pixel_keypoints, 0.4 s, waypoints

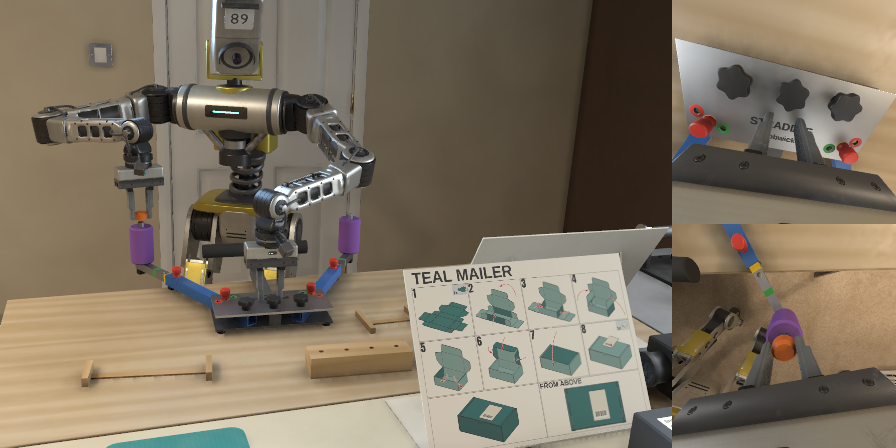R -487 -25 1819, -3 96 28, -87 11 -48, 31. L -146 157 1616, -4 96 28, -97 4 -25, 30. Base. Camera 670, 4 -96 -28

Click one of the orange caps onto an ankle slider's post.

R304422501309491498301492506 L434532501422609501447606502 B500500500
